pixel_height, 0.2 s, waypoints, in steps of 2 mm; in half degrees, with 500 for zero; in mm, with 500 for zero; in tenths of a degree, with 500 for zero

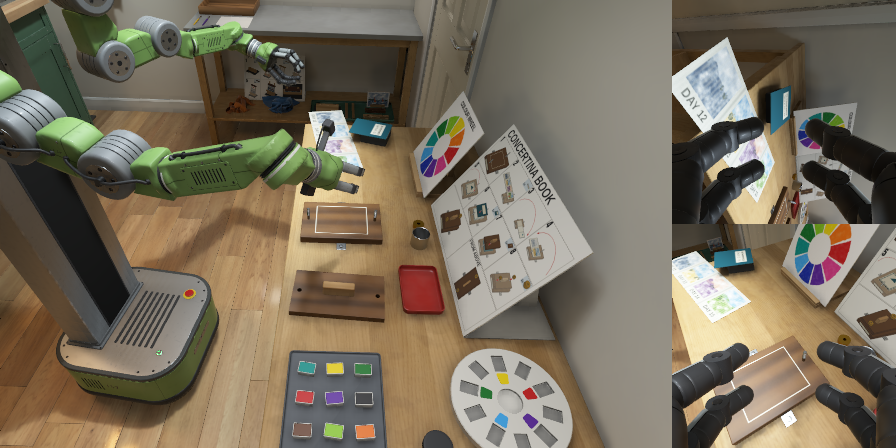R 22 508 706, 41 59 69, 86 -1 -51, 50, tips 18 -33 147, 18 33 146, -18 33 146, -18 -33 146. L -121 579 1389, 88 38 -29, 36 -93 -12, 30, tips 18 23 147, 18 -23 147, -18 -23 147, -18 23 146. Base. Camera 1539, 2 68 73, 100 -3 0

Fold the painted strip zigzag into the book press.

R339180506500500500501t500500500i500501500m500501500r500500500 L296078470500500500501i500500500m500500500r500500500 B500500500
